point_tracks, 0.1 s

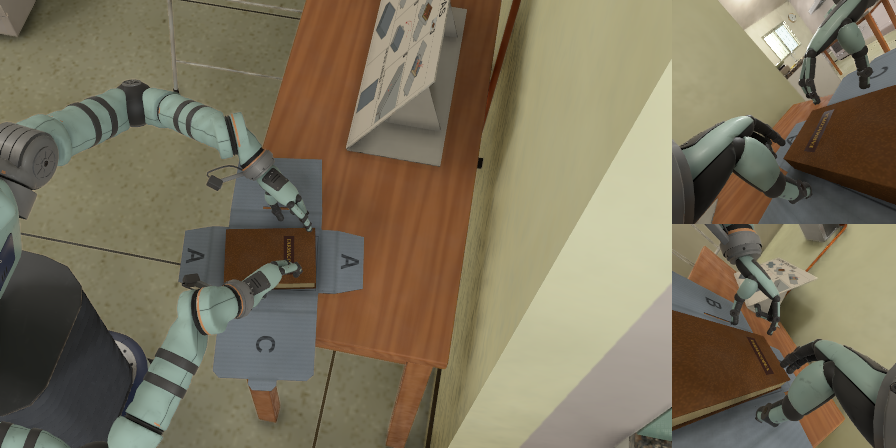R -107 107 1476, 23 21 95, 77 -64 -5, 59, tips 13 4 105, 17 75 106, 4 75 105. L -80 -4 1539, 25 68 69, -77 -29 56, 39, tips 13 -4 105, 12 -75 105, 5 -36 63. Base. Camera 2205, 1 -47 -89
0: (254.7, 272.0, 1.362)
1: (259.8, 295.5, 1.478)
2: (292.9, 268.0, 1.474)
3: (0.013, 0.004, 0.105)
4: (0.017, 0.075, 0.106)
5: (0.004, 0.075, 0.105)
10: (274.0, 174.9, 1.456)
11: (281.4, 216.3, 1.555)
12: (304.5, 225.2, 1.522)
13: (0.013, -0.004, 0.105)
14: (0.012, -0.075, 0.105)
15: (0.005, -0.036, 0.063)
base: (0.000, 0.000, 0.000)

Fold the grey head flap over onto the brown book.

0: (241.0, 269.4, 1.361)
1: (244.2, 294.8, 1.477)
2: (282.2, 265.8, 1.473)
3: (0.013, 0.000, 0.105)
4: (0.017, 0.079, 0.106)
5: (0.004, 0.079, 0.105)
10: (297.1, 178.8, 1.450)
11: (301.2, 217.2, 1.554)
12: (324.4, 230.4, 1.517)
13: (0.013, -0.002, 0.105)
14: (0.013, -0.077, 0.105)
